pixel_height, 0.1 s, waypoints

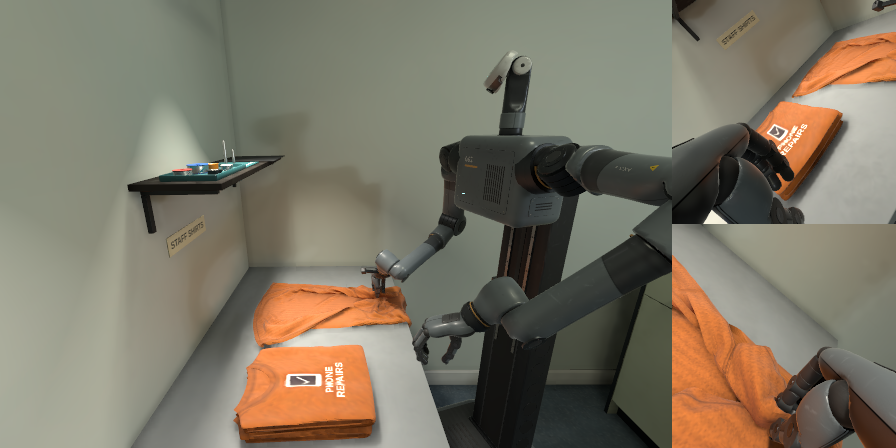R 163 682 1198, -1 100 -1, -3 1 100, 0, tips 16 36 124, 24 52 125, 6 53 124, -13 51 121. L 228 519 619, -8 100 4, 93 9 -35, 28, tips 17 -24 124, 26 -69 125, 6 -69 125, -15 -69 121. Base. Camera 722, -1 29 96, 100 2 0

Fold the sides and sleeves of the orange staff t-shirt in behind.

R375292040501501500529t502487499i502520499m500517500r498516500 L434354203500499500499t500501499i500500499m500500500r500500500 B500500500
